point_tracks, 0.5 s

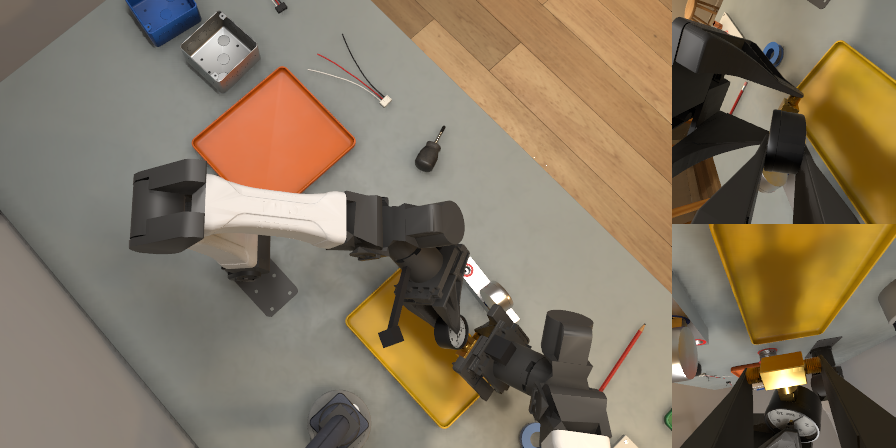R 204 192 1051, -61 -24 75, -58 78 -22, 59. L 162 150 1019, 59 61 53, -69 4 72, 27. Camera 1970, 0 -22 -98
0: (535.1, 382.4, 0.961)
1: (483.4, 328.1, 1.060)
2: (455.2, 371.2, 1.043)
10: (401.7, 279.0, 0.955)
11: (433.0, 324.2, 1.036)
12: (458.6, 326.4, 1.002)

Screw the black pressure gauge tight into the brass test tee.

0: (548.7, 390.2, 0.940)
1: (497.0, 329.9, 1.041)
2: (462.5, 382.5, 1.018)
10: (398.4, 277.4, 0.958)
11: (430.1, 321.5, 1.039)
12: (450.5, 323.5, 1.013)
